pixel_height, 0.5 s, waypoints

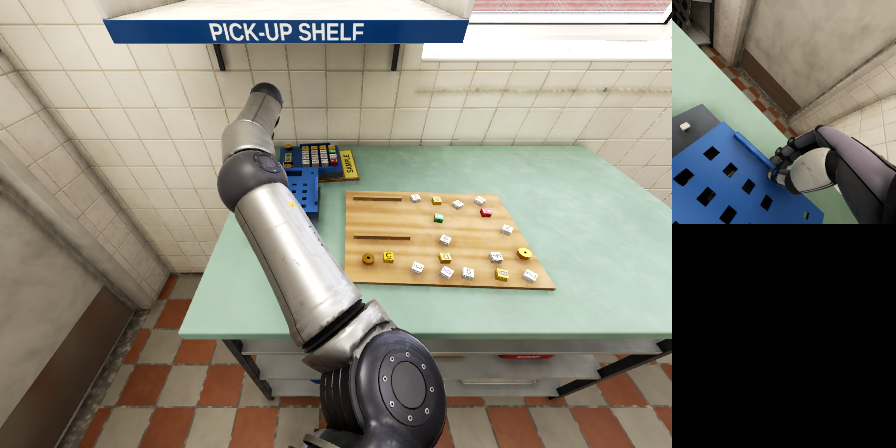R -198 398 544, 25 96 -12, -97 25 -2, 1, tips 12 31 105, 20 45 105, 6 46 104, -8 36 47. Base. Head -67 45. Camera 464, 0 70 71, 100 0 0

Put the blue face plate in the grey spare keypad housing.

R254196061499503497499t503523490i498492497m499492495r500500500 B500500500
